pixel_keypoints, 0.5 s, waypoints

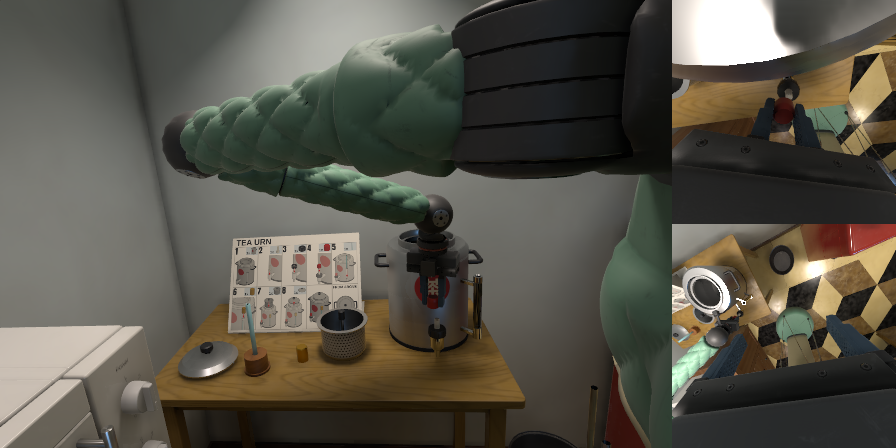R 542 -358 770, 8 97 25, 96 -1 -27, 110. L 229 179 876, 8 96 25, 88 6 -48, 27. Base. Camera 595, -8 -96 -25

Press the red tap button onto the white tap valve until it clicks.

R764146499 L598552501603624509595621494 B500500500
